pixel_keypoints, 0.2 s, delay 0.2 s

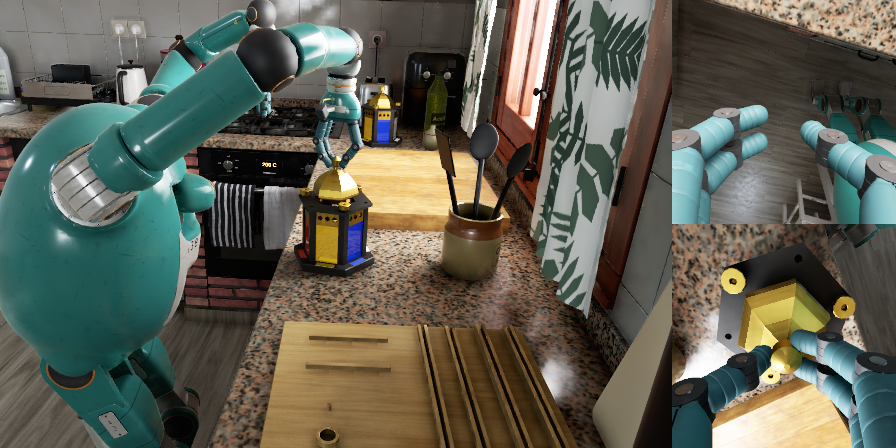R 2 -137 1180, -6 91 41, -88 -24 41, 11, tips 0 -15 145, 12 13 146, -12 13 146. L -190 -301 1440, -3 92 40, 13 40 -91, 24, tips 0 21 146, 12 -20 146, -12 -20 147. Base. Camera 580, 3 -92 -40

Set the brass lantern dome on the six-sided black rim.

R503333505503417507496414503t500518492i500486494m500486494 L426258500427330502427325497t500500500i500500500m500501500 B500500500
